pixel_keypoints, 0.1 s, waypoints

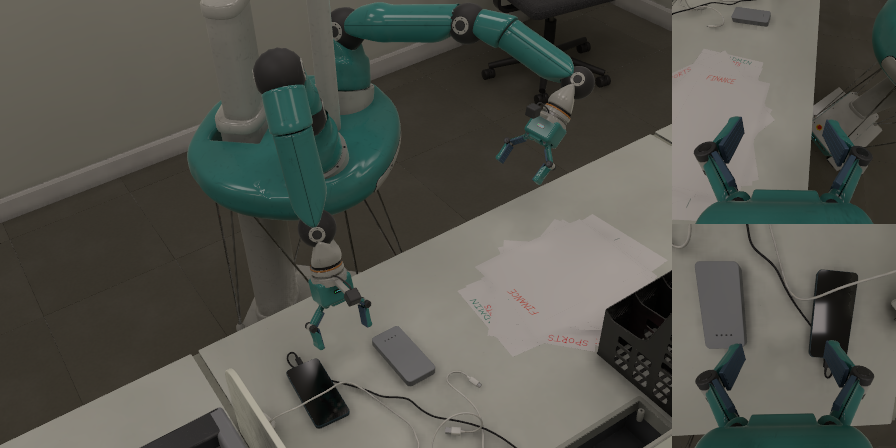R 15 219 1598, 22 91 35, -85 35 -39, 96. L 401 -115 1814, -55 83 10, -61 -48 63, 96. Camera 1276, -8 -76 -65

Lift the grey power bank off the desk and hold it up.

R504579504538646503489678500 L709353501659405501698438500
